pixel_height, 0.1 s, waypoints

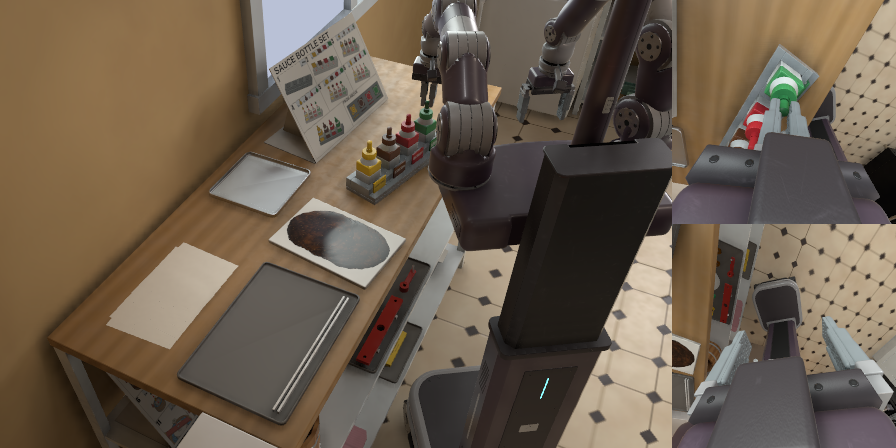R 517 903 1376, 0 100 0, 99 0 12, 94. L 265 1001 1592, 0 100 0, 95 0 -30, 12. Base. Camera 1165, 0 68 73, 100 0 0

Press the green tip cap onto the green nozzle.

R540113261 L426103155500500500488 B500500500
